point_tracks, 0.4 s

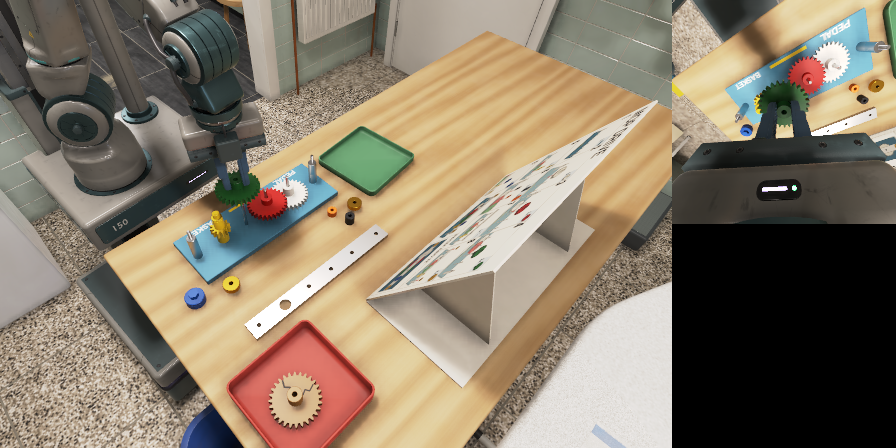R -163 -73 681, -1 62 79, 93 -28 23, 19. Base. Camera 617, 1 -63 -78
0: (218.7, 117.2, 0.587)
1: (222.4, 180.8, 0.677)
2: (246.1, 174.8, 0.686)
base: (0.000, 0.000, 0.000)

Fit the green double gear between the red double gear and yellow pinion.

0: (221.2, 125.3, 0.597)
1: (230.3, 185.5, 0.689)
2: (242.3, 182.2, 0.694)
